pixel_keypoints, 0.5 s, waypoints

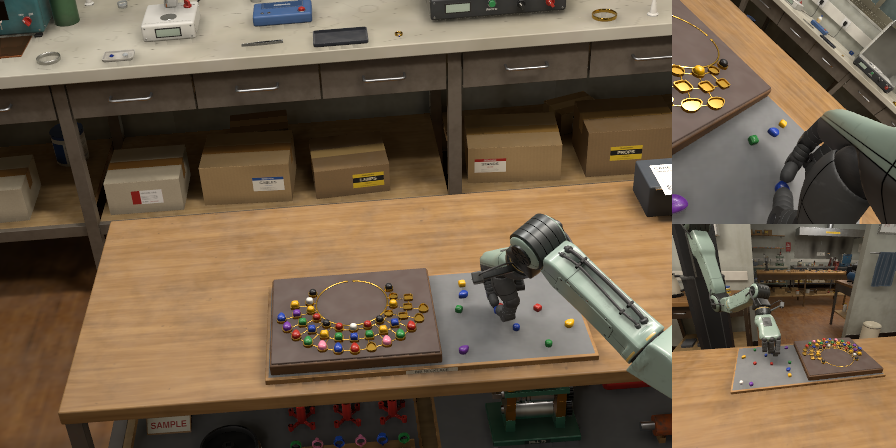R 294 155 1846, 8 83 56, -20 -53 82, 1, tips 22 41 129, 25 69 131, 8 54 76, -14 51 68. Camera 1216, -7 -83 -56

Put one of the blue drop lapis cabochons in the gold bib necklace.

R634540501638623503631618499t501510496i501492496m500500500r500500499
